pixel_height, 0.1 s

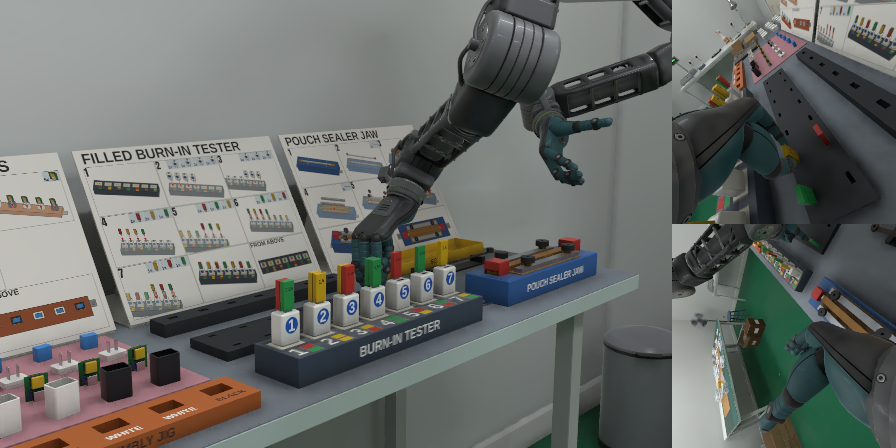R 451 134 1482, 58 -2 -81, -59 68 -43, 96, tips 15 -12 123, 21 106 124, 4 106 125, -13 107 122. L 60 337 1318, 0 100 0, 70 0 71, 10, tips 15 -29 124, 15 -65 125, 6 -44 74, -10 -40 66. Base. Camera 391, 0 18 98, 100 0 0

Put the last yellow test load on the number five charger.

R588145257t500500500i500500500m500500500r500500500 L373281051500500500498t500501500i499500500m500500500r500500500 B500500500
